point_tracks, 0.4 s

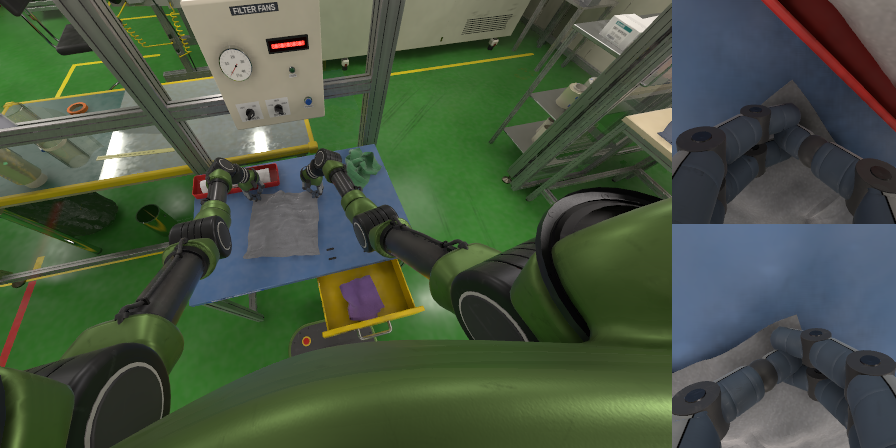R -98 -133 1012, -1 46 89, 97 23 -11, 0, tips 0 2 141, 12 1 145, -12 3 144. L -343 -120 1005, 0 46 89, 66 -67 34, 0, tips 0 3 142, 12 1 145, -12 1 144. Base. Camera 1648, 0 -47 -88
0: (310.3, 174.9, 0.906)
1: (310.5, 192.2, 1.013)
2: (314.9, 193.1, 1.011)
3: (0.000, 0.002, 0.141)
4: (0.012, 0.001, 0.145)
5: (-0.012, 0.003, 0.144)
10: (246.9, 178.0, 0.899)
11: (258.2, 194.0, 1.009)
12: (254.6, 196.9, 1.002)
13: (0.000, 0.003, 0.142)
14: (0.012, 0.001, 0.145)
15: (-0.012, 0.001, 0.144)
base: (0.000, 0.000, 0.000)

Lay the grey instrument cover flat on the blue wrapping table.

0: (309.2, 173.0, 0.913)
1: (309.8, 190.5, 1.020)
2: (314.2, 191.4, 1.018)
3: (0.000, 0.019, 0.131)
4: (0.012, -0.017, 0.135)
5: (-0.012, -0.012, 0.137)
10: (243.4, 178.7, 0.900)
11: (255.0, 194.8, 1.010)
12: (251.4, 197.7, 1.003)
13: (0.000, -0.012, 0.134)
14: (0.012, 0.014, 0.138)
15: (-0.012, 0.012, 0.139)
